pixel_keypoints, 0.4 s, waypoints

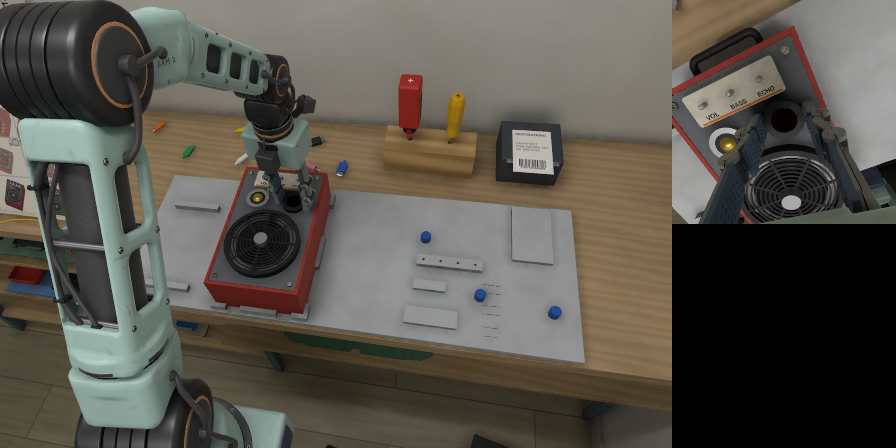R -82 -51 944, 9 56 82, 93 24 -27, 45. Base. Camera 862, -9 -56 -82

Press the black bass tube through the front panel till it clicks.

R445392497437449500475464495 B500500500
